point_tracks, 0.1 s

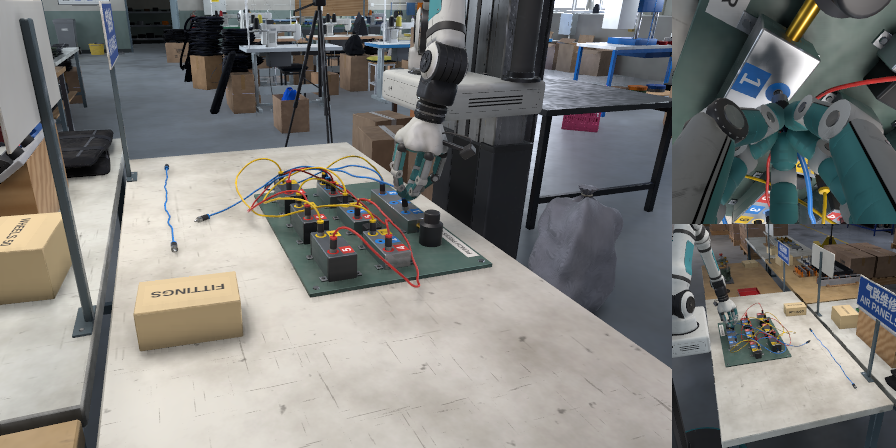R 146 -68 1065, -21 89 39, -98 -22 -3, 5, tips 0 -12 147, 12 -4 148, 6 8 147, -6 8 147, -12 -4 148. Base. Camera 437, 0 -92 -39
0: (423.2, 132.7, 1.018)
1: (412.9, 191.0, 1.065)
2: (400.7, 188.2, 1.064)
3: (0.000, -0.012, 0.147)
4: (0.012, -0.004, 0.148)
5: (0.006, 0.008, 0.147)
6: (-0.006, 0.008, 0.147)
7: (-0.012, -0.004, 0.148)
base: (0.000, 0.000, 0.000)

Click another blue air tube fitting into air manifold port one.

0: (421.8, 133.0, 1.019)
1: (413.3, 191.4, 1.066)
2: (403.6, 189.7, 1.065)
3: (0.000, -0.011, 0.147)
4: (0.010, -0.003, 0.147)
5: (-0.001, 0.005, 0.143)
6: (0.003, 0.001, 0.141)
7: (-0.010, -0.003, 0.147)
